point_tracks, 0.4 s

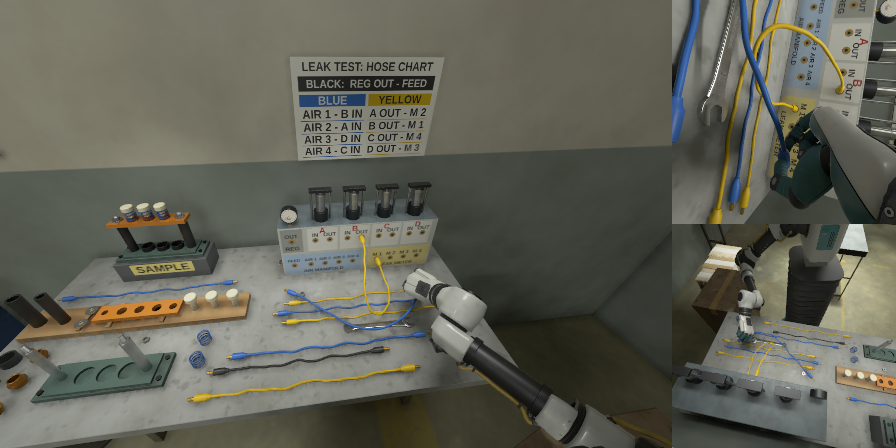R 257 196 741, 41 18 89, -84 -30 45, 4, tips 18 32 108, 18 58 109, 6 45 62, -10 43 55, -22 42 50. Base. Head -22 33. Camera 1498, 0 -83 -56
0: (415.2, 290.4, 0.634)
1: (424.1, 289.5, 0.736)
2: (416.1, 286.2, 0.747)
3: (0.018, 0.032, 0.108)
4: (0.018, 0.058, 0.109)
5: (0.006, 0.045, 0.062)
6: (-0.010, 0.043, 0.055)
7: (-0.022, 0.042, 0.050)
base: (0.000, 0.000, 0.000)
head: (-0.385, 0.578)

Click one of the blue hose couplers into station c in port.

0: (406.4, 277.0, 0.572)
1: (415.4, 275.8, 0.677)
2: (408.2, 273.1, 0.686)
3: (0.021, 0.060, 0.087)
4: (0.025, 0.032, 0.089)
5: (0.007, 0.045, 0.062)
7: (-0.021, 0.041, 0.051)
